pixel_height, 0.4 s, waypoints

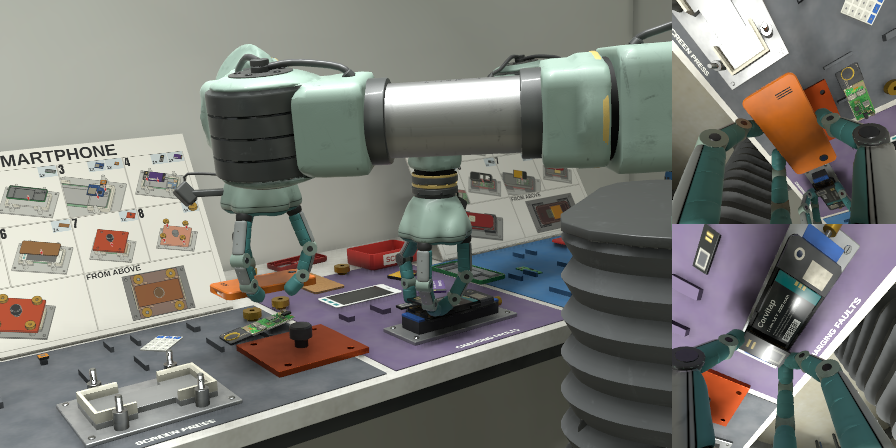R 117 333 1040, -1 100 1, 53 2 -84, 32, tips 0 -56 146, 2 6 145, -7 6 144. L -98 268 953, 0 100 0, -53 0 85, 55, tips 0 47 148, 23 -20 146, -21 -20 147. Base. Camera 379, -1 20 98, 100 5 0

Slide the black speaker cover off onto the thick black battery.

R455300043499500498505t500542490i466476460m533478465 L266282111500500500485t500466491i491524492m509525492 B500500500
